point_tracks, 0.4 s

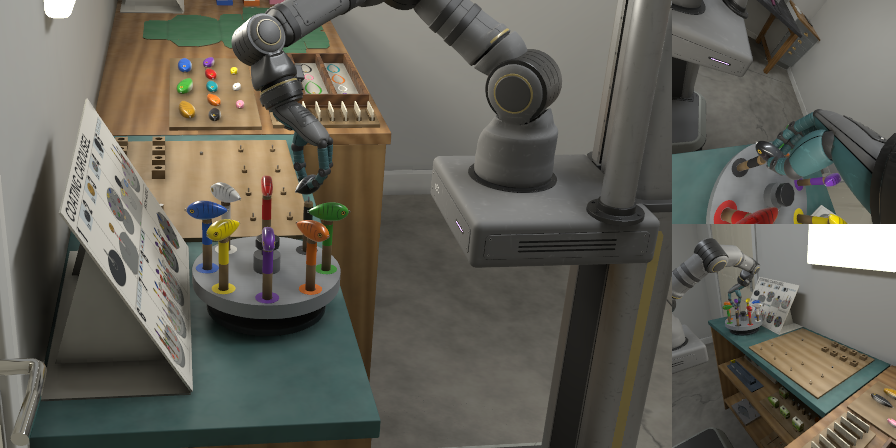R -40 -69 1550, -7 89 44, 75 34 -57, 12, tips 13 26 104, 20 50 105, 5 50 105. Base. Camera 785, 5 -90 -43
0: (313.6, 101.0, 1.497)
1: (300.8, 173.4, 1.559)
2: (316.3, 180.0, 1.541)
3: (0.013, 0.026, 0.104)
4: (0.020, 0.050, 0.105)
5: (0.005, 0.050, 0.105)
base: (0.000, 0.000, 0.000)

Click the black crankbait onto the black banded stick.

0: (315.4, 103.6, 1.494)
1: (304.0, 176.0, 1.556)
2: (313.2, 180.8, 1.544)
3: (0.014, 0.031, 0.103)
4: (0.020, 0.047, 0.104)
5: (0.005, 0.048, 0.104)
